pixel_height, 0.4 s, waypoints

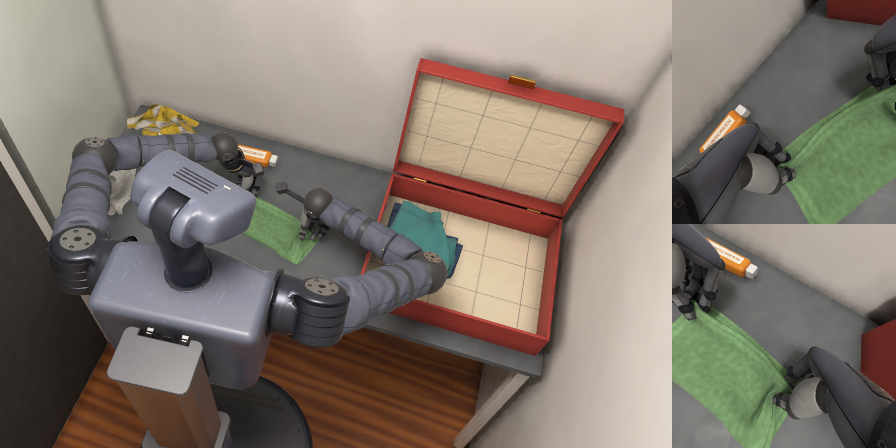R 12 1448 920, -28 93 -24, 34 33 88, 0, tips 15 36 125, 21 51 126, 8 48 126, -12 47 122, -28 49 109. L -143 1448 1028, -9 93 -36, -58 -34 -74, 0, tips 16 -38 125, 23 -50 126, 4 -48 126, -12 -47 122, -28 -49 109. Base. Camera 1484, 6 83 55, 100 -7 0

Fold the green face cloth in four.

R303232034500500500500t505535482i498479490m497490494r500500500l500500500 L249196035500500500501t503466483i496518491m501510494r500500500l500500500 B500500500
